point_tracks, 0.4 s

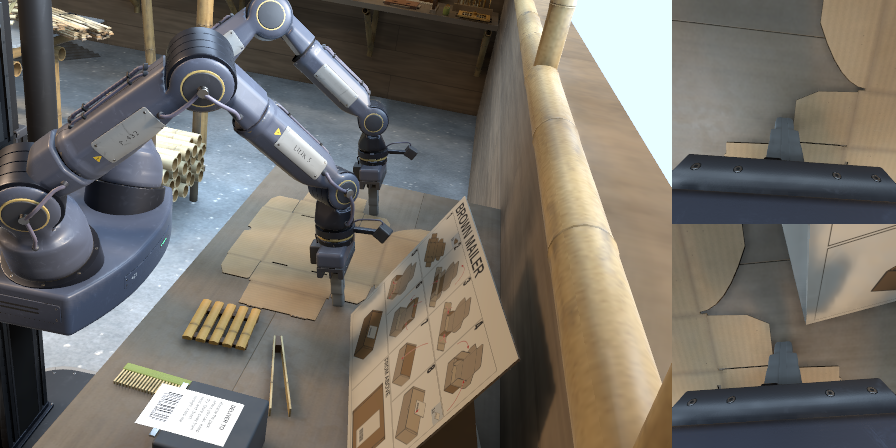R 4 137 1230, 4 90 42, -21 42 -88, 0. L 90 -34 1588, 4 91 42, -20 42 -88, 0. Base. Camera 691, 13 -88 -45
0: (334.8, 239.3, 1.179)
1: (338.5, 295.0, 1.238)
2: (336.2, 300.7, 1.221)
10: (372.2, 160.9, 1.537)
11: (372.2, 210.4, 1.579)
12: (373.5, 207.0, 1.597)
base: (0.000, 0.000, 0.000)

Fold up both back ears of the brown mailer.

0: (336.0, 238.0, 1.185)
1: (339.4, 293.5, 1.245)
2: (337.2, 299.1, 1.227)
10: (371.4, 162.4, 1.531)
11: (371.4, 212.1, 1.573)
12: (372.7, 208.6, 1.591)
